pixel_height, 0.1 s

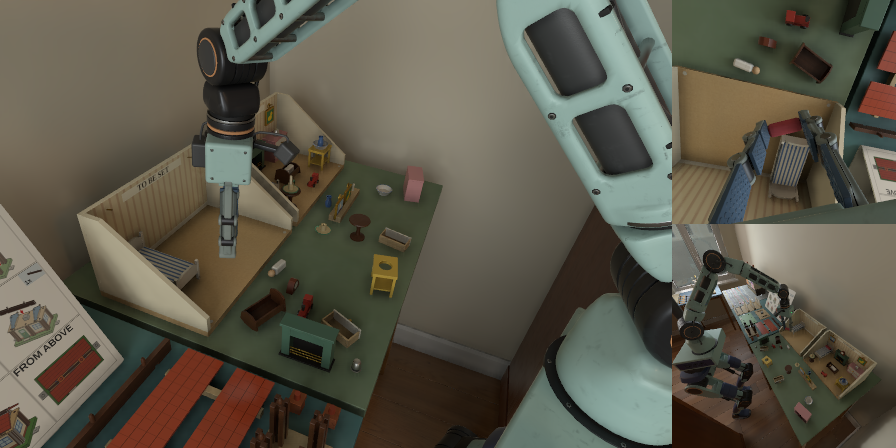R -131 435 555, -6 100 -1, 14 0 -99, 43. Base. Camera 557, 6 58 81, 100 -10 0

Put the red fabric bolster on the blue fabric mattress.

R201229124500518501495 B500500500
